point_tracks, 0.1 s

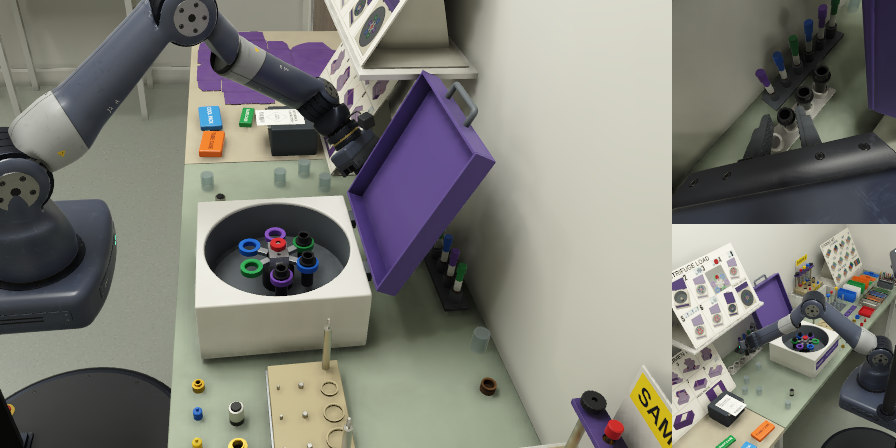R 101 -70 1243, 62 77 16, -46 52 -72, 32. Base. Camera 792, 6 -79 -61
0: (348.6, 140.8, 1.224)
1: (390.4, 182.0, 1.262)
2: (380.0, 194.3, 1.225)
base: (0.000, 0.000, 0.000)

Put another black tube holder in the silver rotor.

0: (353.1, 147.1, 1.228)
1: (394.7, 188.0, 1.266)
2: (384.5, 200.4, 1.228)
